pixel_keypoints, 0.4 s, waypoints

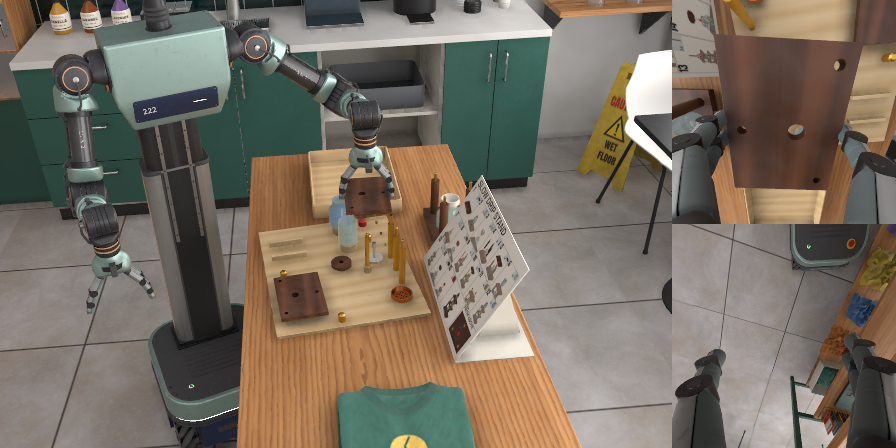R -531 187 1779, 4 83 55, 91 -26 32, 126, tips 0 -75 146, 12 74 147, -12 74 147. L 84 -86 1979, 4 83 55, -100 6 -1, 116, tips 0 67 147, 12 -66 147, -12 -66 147. Base. Camera 1230, -4 -83 -55

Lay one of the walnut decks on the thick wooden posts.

R276553500 L576368517554428515597424516t500470503i500525503m500525503 B500500500
